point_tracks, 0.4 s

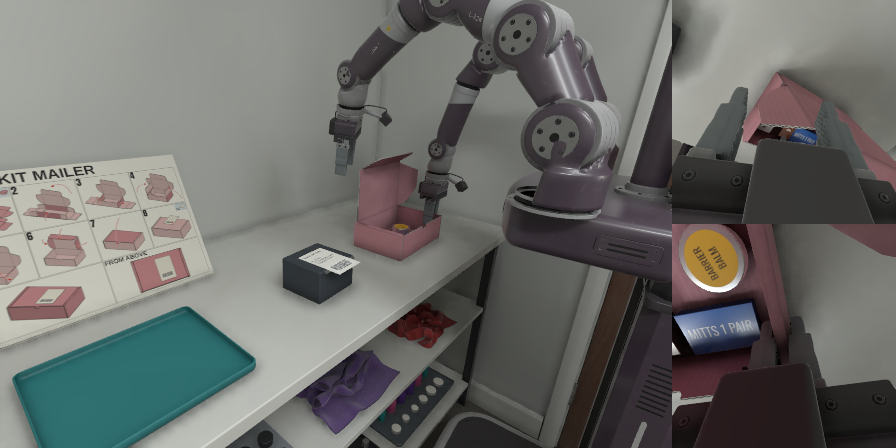R 294 -14 1171, -8 93 37, 62 -24 75, 14. L 22 -155 967, -9 84 53, 26 -50 83, 66. Base. Camera 423, 4 -94 -34
0: (434.8, 181.7, 1.128)
1: (425.8, 219.7, 1.159)
2: (430.4, 217.2, 1.184)
10: (348.6, 118.2, 0.903)
11: (347.3, 158.0, 1.003)
12: (339.3, 170.0, 0.932)
base: (0.000, 0.000, 0.000)

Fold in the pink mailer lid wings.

0: (434.8, 182.1, 1.128)
1: (425.9, 220.0, 1.160)
2: (430.3, 217.6, 1.184)
10: (354.3, 131.0, 0.937)
11: (352.0, 168.4, 1.036)
12: (345.5, 180.7, 0.965)
